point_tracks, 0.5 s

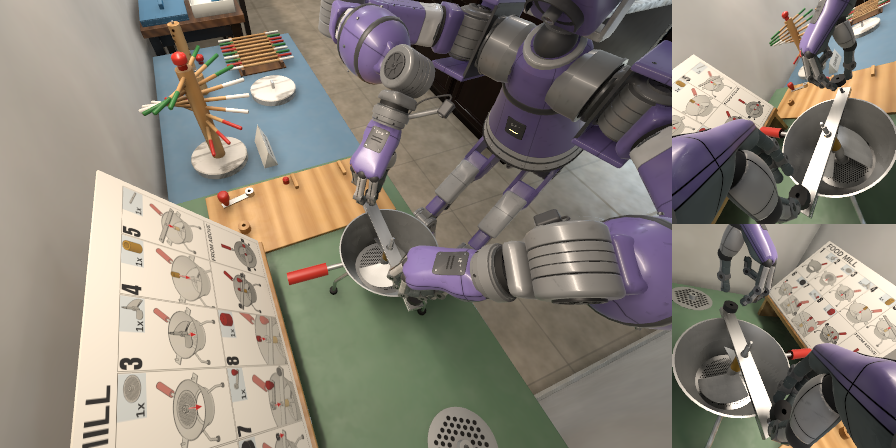R 74 -61 612, 0 57 82, -55 68 -48, 19, tips 15 28 124, 23 62 125, 6 64 125, -10 43 56. L 133 101 483, 0 56 83, 92 33 -22, 26, tips 15 -27 125, 23 -67 126, 6 -67 125, -10 -40 66. Base. Camera 1448, 0 -56 -83
0: (378.7, 145.8, 0.514)
1: (376.6, 186.5, 0.621)
2: (366.8, 199.0, 0.603)
3: (0.015, 0.028, 0.124)
4: (0.023, 0.062, 0.125)
5: (0.006, 0.064, 0.125)
6: (-0.010, 0.043, 0.056)
10: (441.1, 249.8, 0.384)
11: (433.3, 292.6, 0.478)
12: (405.1, 281.7, 0.488)
13: (0.015, -0.027, 0.125)
14: (0.023, -0.067, 0.126)
15: (0.006, -0.067, 0.125)
16: (-0.010, -0.040, 0.066)
base: (0.000, 0.000, 0.000)

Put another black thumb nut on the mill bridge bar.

0: (377.0, 152.0, 0.528)
1: (373.9, 193.5, 0.631)
2: (367.9, 201.3, 0.619)
3: (0.016, 0.038, 0.122)
4: (0.023, 0.056, 0.124)
5: (0.006, 0.059, 0.123)
6: (-0.010, 0.042, 0.056)
10: (440.9, 249.8, 0.384)
11: (433.2, 292.6, 0.478)
12: (404.9, 281.6, 0.488)
13: (0.015, -0.026, 0.125)
16: (-0.010, -0.040, 0.065)
